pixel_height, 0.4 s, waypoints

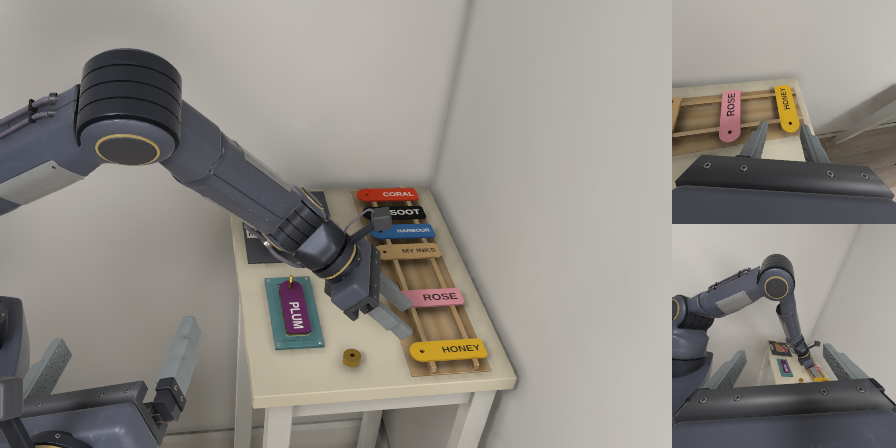R -127 482 445, 11 7 99, 92 -38 -7, 110. L 170 759 795, 75 66 -5, -6 0 -100, 46. Base. Camera 825, 6 61 79, 99 -10 0

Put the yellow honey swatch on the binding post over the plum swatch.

R120345343500500500500 L419333050500472500500
